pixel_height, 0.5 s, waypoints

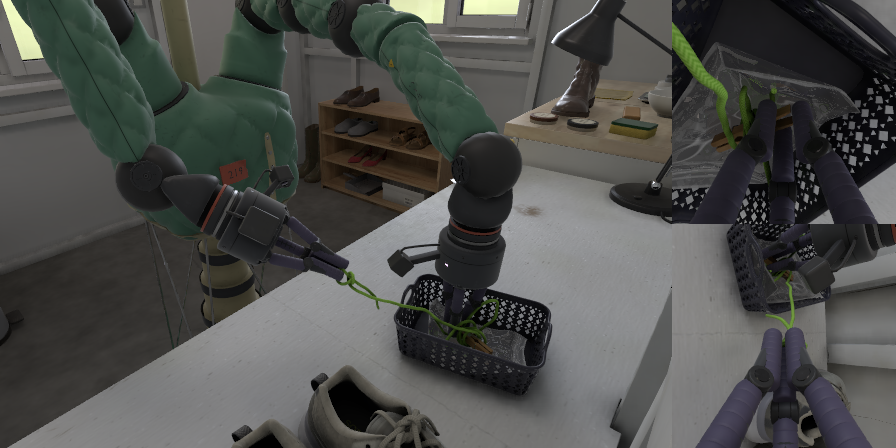R -5 299 448, 85 52 0, 52 -85 8, 4. L 167 413 472, -2 100 3, -54 -4 84, 14. Camera 440, -1 47 89, 100 2 0

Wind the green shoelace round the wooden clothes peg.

R335267141500500500496 L455323023500500500486
